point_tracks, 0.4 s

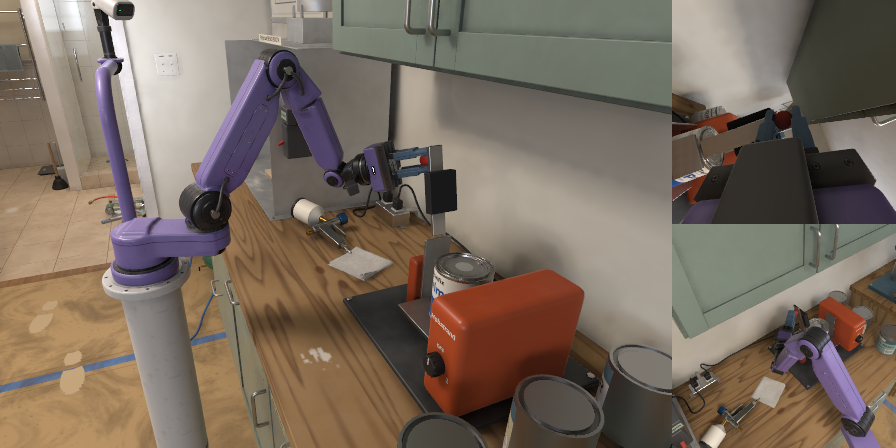R 179 -127 889, 82 -6 -57, -26 -93 -27, 23. Camera 1447, 0 -91 -42
0: (372.8, 167.0, 0.958)
1: (427.6, 169.3, 0.895)
2: (423.2, 148.2, 0.884)

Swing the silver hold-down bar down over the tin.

0: (380.7, 153.7, 0.913)
1: (437.5, 163.2, 0.856)
2: (437.1, 153.5, 0.846)
